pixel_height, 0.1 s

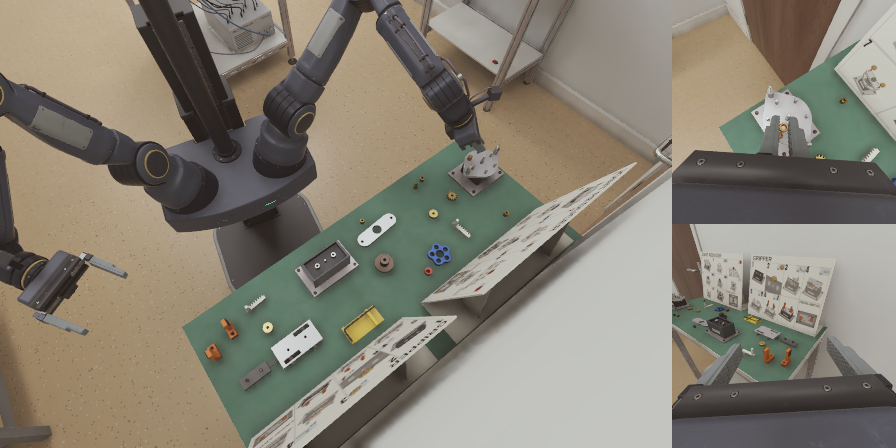R -486 677 189, 92 20 -33, -32 -11 -94, 110. L 338 767 611, 59 80 -3, -4 0 -100, 11. Base. Camera 890, -4 89 45, 100 4 0

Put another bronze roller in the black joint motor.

R100299213 L495147126500493499489 B500500500
